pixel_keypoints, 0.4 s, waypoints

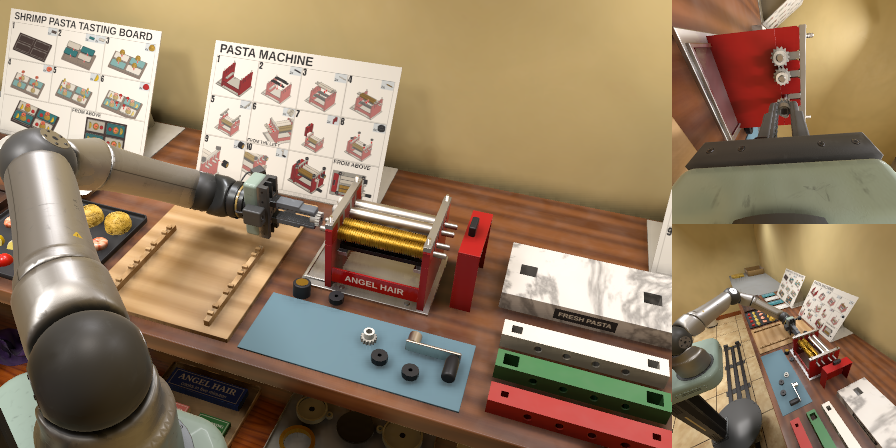R -46 -13 1164, 94 22 -27, 2 -81 -59, 16. Base. Camera 777, 2 -81 -59

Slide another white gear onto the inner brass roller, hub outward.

R416467499476495495476482503 B500501500
